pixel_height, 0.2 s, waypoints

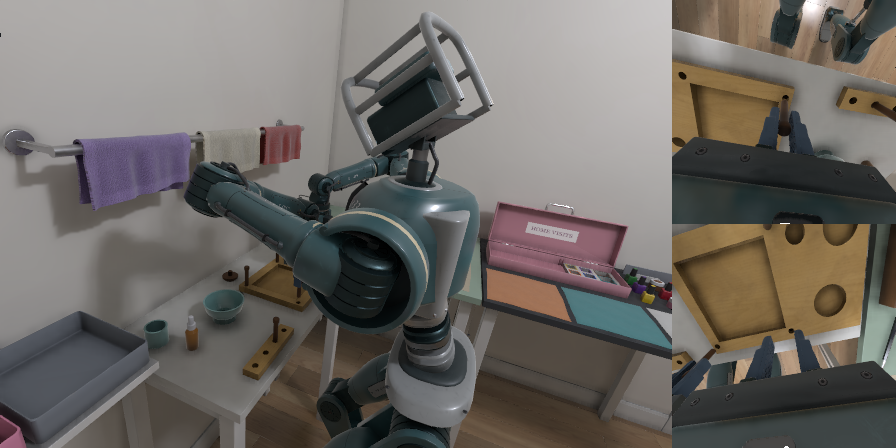R -20 462 986, 1 100 0, 37 0 93, 30. L -52 494 817, 0 100 2, -38 2 -93, 15. Base. Camera 586, 4 36 93, 99 -10 0

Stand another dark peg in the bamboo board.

R315245124 L299281090500500500495 B500500500
